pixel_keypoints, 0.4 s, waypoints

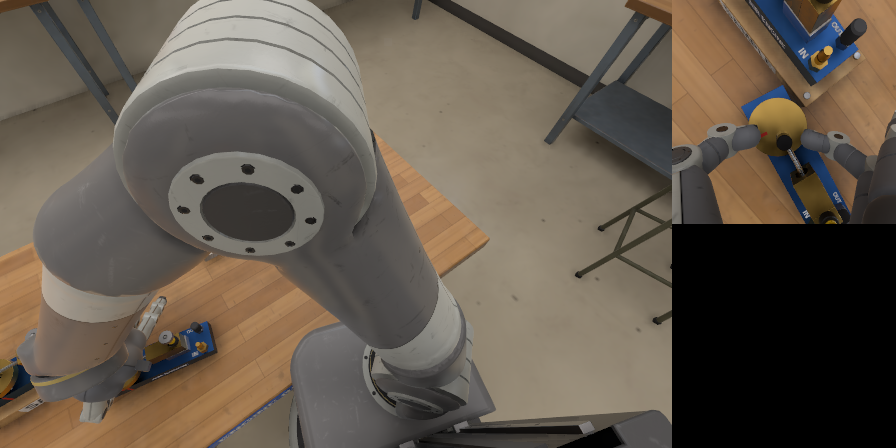R -402 263 614, -37 42 83, 11 -87 48, 42, tips 0 -37 160, 30 121 160, 0 28 160, -30 124 157. Base. Camera 720, 0 -53 -85

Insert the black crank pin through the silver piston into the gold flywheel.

R259696448267736454283675460t500503498i500503496m500504500r500500500 B500500500
